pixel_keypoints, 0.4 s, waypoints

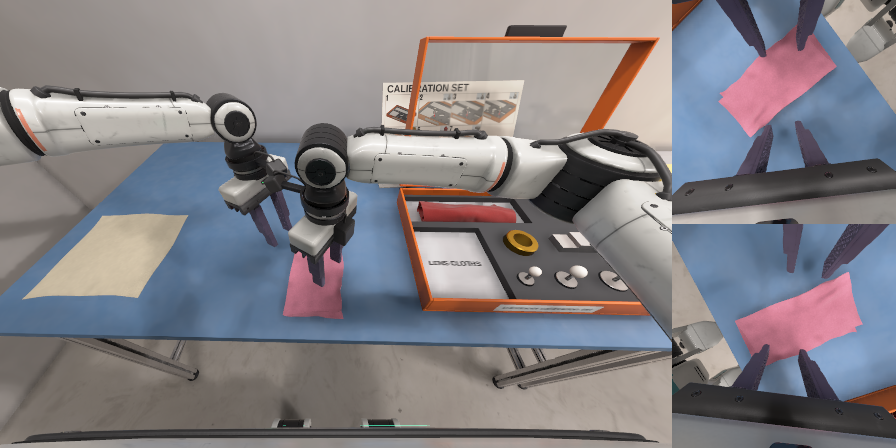R -17 91 465, -1 67 74, 52 -63 57, 54. L -132 21 523, 11 71 70, -53 64 -56, 42. Base. Head 0 48. Camera 471, 0 -67 -74

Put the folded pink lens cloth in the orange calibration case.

R494495561491574543499529558 L423469469442542473451514476 B500500500
